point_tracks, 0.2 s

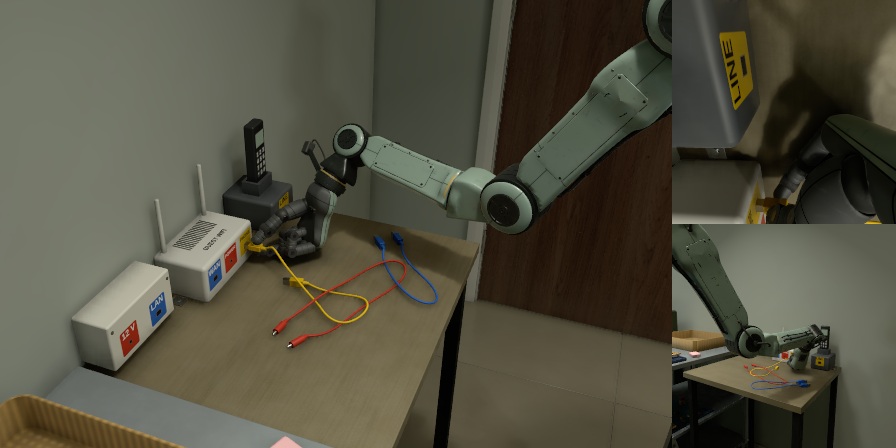R -143 39 1412, -85 41 -33, 21 84 50, 0, tips 20 44 148, 21 69 150, 8 54 75, -13 52 68. Base. Camera 1608, 0 -85 -53
0: (314.6, 217.9, 1.451)
1: (259.6, 238.9, 1.407)
2: (262.3, 247.4, 1.417)
3: (0.020, 0.044, 0.148)
4: (0.021, 0.069, 0.150)
5: (0.008, 0.054, 0.075)
6: (-0.013, 0.052, 0.068)
base: (0.000, 0.000, 0.000)

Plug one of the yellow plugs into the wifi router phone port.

0: (312.4, 217.8, 1.452)
1: (257.5, 239.1, 1.408)
2: (260.2, 247.6, 1.418)
3: (0.024, 0.063, 0.141)
4: (0.025, 0.048, 0.142)
